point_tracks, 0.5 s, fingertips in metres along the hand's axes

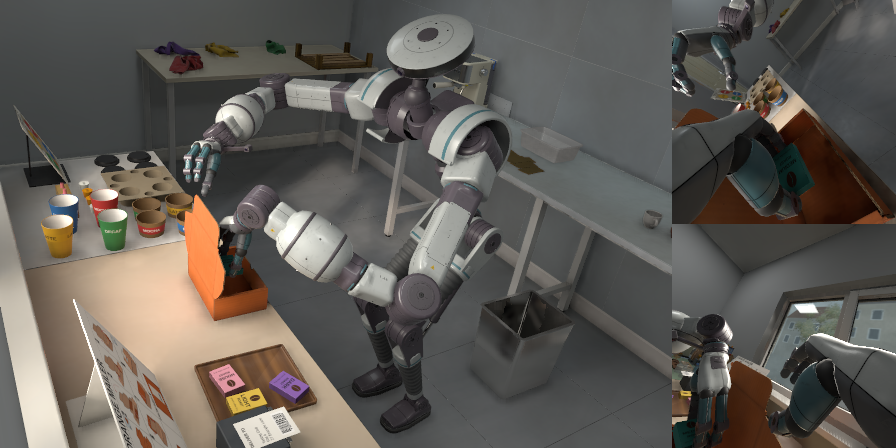R -381 -116 1695, -10 91 -40, -15 -42 -90, 60, tips 21 18 153, 30 98 154, 6 99 155. L -297 100 1646, -31 88 35, 49 47 -74, 73, tips 21 -10 153, 30 -104 155, 6 -103 154. Base. Camera 1784, 11 -87 -48
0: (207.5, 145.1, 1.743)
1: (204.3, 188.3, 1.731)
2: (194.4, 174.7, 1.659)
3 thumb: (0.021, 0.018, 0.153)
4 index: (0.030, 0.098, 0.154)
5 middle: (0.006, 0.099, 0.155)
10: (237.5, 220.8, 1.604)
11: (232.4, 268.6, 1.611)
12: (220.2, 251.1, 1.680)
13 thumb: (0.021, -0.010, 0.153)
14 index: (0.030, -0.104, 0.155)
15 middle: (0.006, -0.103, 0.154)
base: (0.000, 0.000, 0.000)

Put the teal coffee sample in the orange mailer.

0: (207.6, 145.1, 1.743)
1: (204.4, 188.3, 1.730)
2: (194.5, 174.7, 1.658)
4 index: (0.029, 0.099, 0.154)
5 middle: (0.005, 0.098, 0.155)
10: (235.2, 218.6, 1.613)
11: (228.4, 264.6, 1.626)
12: (218.2, 249.9, 1.683)
13 thumb: (0.021, -0.019, 0.153)
14 index: (0.030, -0.099, 0.155)
15 middle: (0.006, -0.099, 0.154)
